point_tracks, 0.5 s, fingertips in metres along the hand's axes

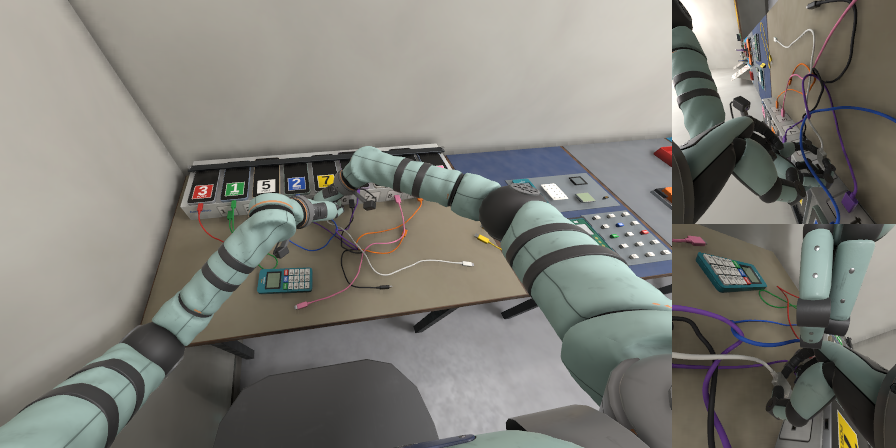R -31 -27 678, -4 49 87, -99 10 -10, 6, tips 15 25 90, 16 49 92, 6 37 53. L -34 -37 598, -12 -18 98, -99 10 -10, 18, tips 14 -18 91, 14 -61 92, 5 -37 62. Base. Head -9 46. Camera 1331, 2 -58 -82
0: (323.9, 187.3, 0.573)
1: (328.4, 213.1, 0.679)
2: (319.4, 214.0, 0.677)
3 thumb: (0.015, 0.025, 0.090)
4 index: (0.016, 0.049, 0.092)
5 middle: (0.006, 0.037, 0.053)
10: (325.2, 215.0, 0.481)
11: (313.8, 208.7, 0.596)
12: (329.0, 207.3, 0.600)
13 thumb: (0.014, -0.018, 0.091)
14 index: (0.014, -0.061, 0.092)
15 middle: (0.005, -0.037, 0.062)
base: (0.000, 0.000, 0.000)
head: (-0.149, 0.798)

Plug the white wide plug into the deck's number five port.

0: (330.7, 187.1, 0.586)
1: (330.4, 209.3, 0.697)
2: (323.5, 209.5, 0.694)
3 thumb: (0.017, 0.032, 0.087)
4 index: (0.017, 0.041, 0.088)
10: (325.2, 215.0, 0.481)
11: (313.7, 208.7, 0.596)
12: (329.0, 207.3, 0.600)
14 index: (0.013, -0.061, 0.092)
